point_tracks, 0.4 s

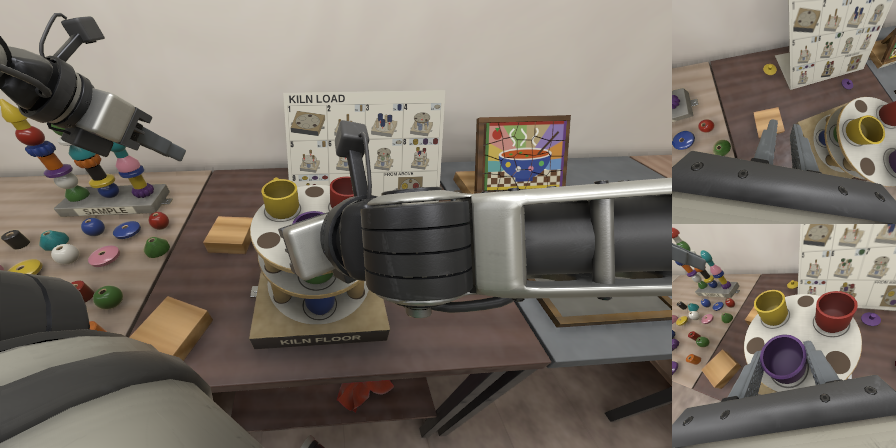R -30 8 357, -37 -2 93, 88 -31 35, 54. L -260 -115 417, 31 18 93, 88 33 -36, 19. Base. Head 32 43. Camera 473, 0 -74 -68
0: (351.3, 234.4, 0.245)
1: (286.2, 238.0, 0.344)
2: (337.0, 220.1, 0.370)
10: (74.2, 102.5, 0.305)
11: (176.6, 151.9, 0.410)
12: (160.1, 146.2, 0.424)
base: (0.000, 0.000, 0.000)
head: (0.555, 0.742)

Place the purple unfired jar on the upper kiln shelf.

0: (350.4, 237.9, 0.249)
1: (288.8, 240.0, 0.348)
2: (335.0, 223.3, 0.372)
10: (74.4, 102.5, 0.305)
11: (176.7, 151.9, 0.410)
12: (160.2, 146.1, 0.424)
head: (0.556, 0.739)
